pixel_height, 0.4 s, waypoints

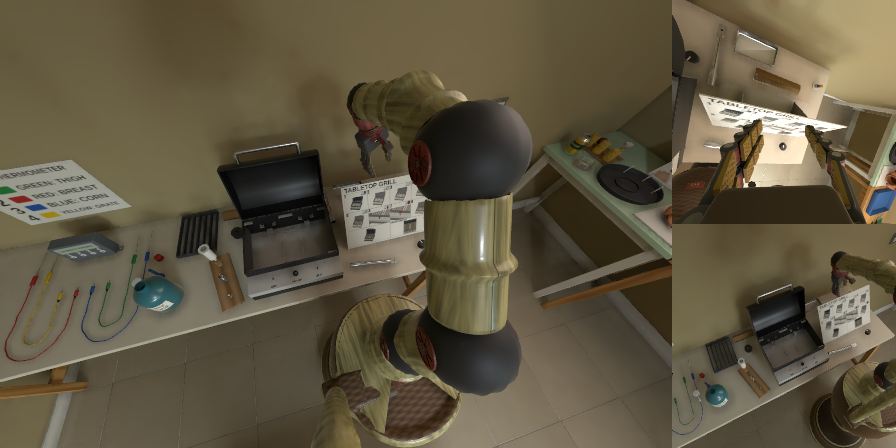R 158 575 619, 32 93 19, 77 -37 52, 68. Base. Camera 953, 0 85 53, 100 0 0

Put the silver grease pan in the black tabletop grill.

R368167314519557528456 B500500500
